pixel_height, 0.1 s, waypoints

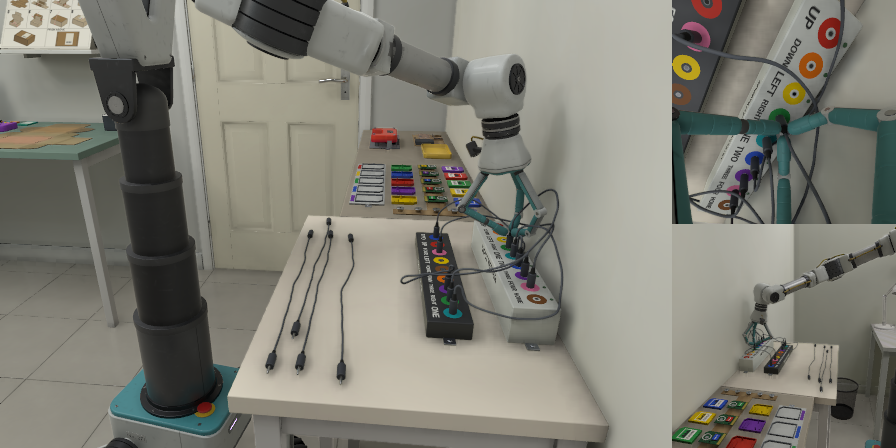R 319 357 784, 21 98 -2, 97 -21 -11, 9, tips 0 -10 168, 10 6 167, -9 5 167. Base. Camera 426, 0 38 93, 100 0 0

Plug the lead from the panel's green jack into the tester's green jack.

R511243069500500498492t500507500i495496500m503498500 B500499500
